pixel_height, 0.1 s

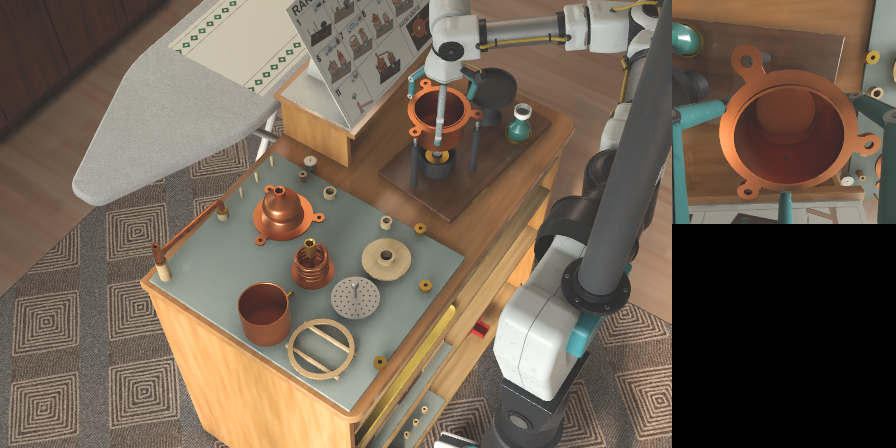R 164 1448 1299, -1 100 0, -92 -1 -38, 103, tips 0 -54 199, 51 32 199, -50 31 200. Base. Camera 1615, -3 81 58, 100 4 0

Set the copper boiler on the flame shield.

R439122158500500500485t500518499i467484496m532485496 B500500500
